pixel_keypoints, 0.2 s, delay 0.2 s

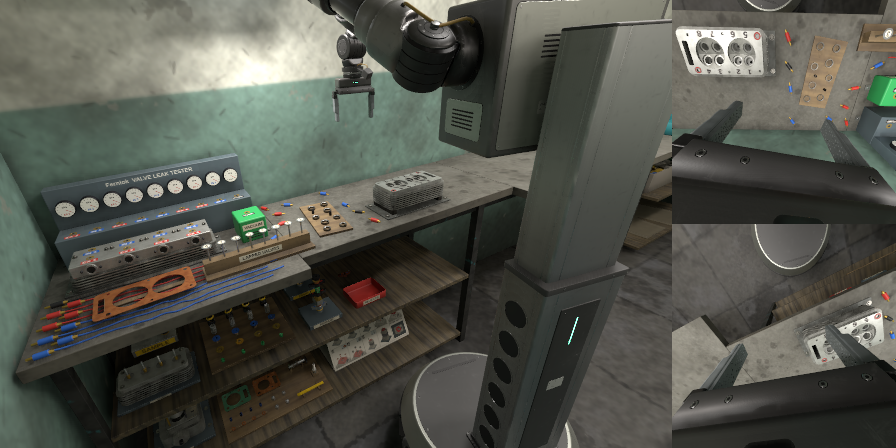R 474 -316 1082, 6 89 45, -96 18 -23, 110. L 62 -368 1142, 6 89 45, -96 18 -23, 110. Base. Camera 1341, -6 -89 -45

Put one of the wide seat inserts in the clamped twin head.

R650293498662349498628356498 L515280497498341497534334497 B508500475
